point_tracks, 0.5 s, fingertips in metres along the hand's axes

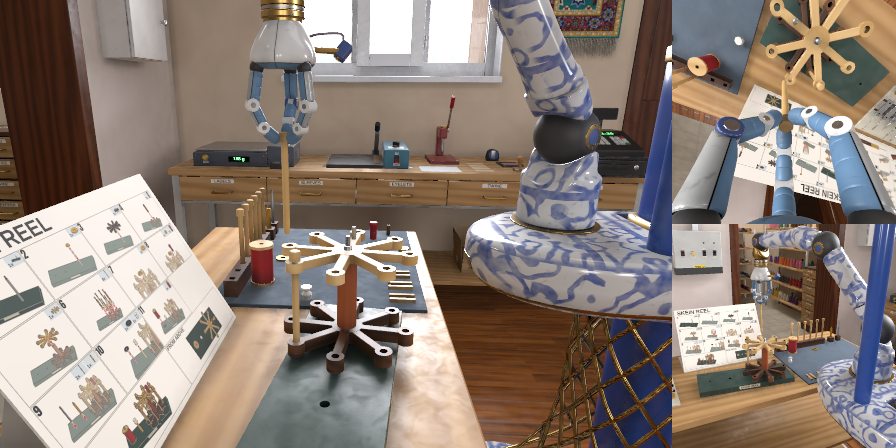R -74 -131 673, -2 96 29, -15 28 -95, 10, tips 0 -11 146, 12 7 146, -12 7 146. Base. Camera 405, 0 -96 -28
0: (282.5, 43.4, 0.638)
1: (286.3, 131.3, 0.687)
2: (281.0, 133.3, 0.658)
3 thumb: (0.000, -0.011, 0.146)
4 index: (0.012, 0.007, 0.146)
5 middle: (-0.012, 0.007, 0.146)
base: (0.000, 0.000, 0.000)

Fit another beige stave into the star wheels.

0: (285.5, 48.9, 0.632)
1: (288.5, 137.7, 0.675)
2: (285.4, 139.2, 0.656)
3 thumb: (0.000, -0.003, 0.142)
4 index: (0.001, 0.000, 0.140)
5 middle: (0.000, 0.002, 0.139)
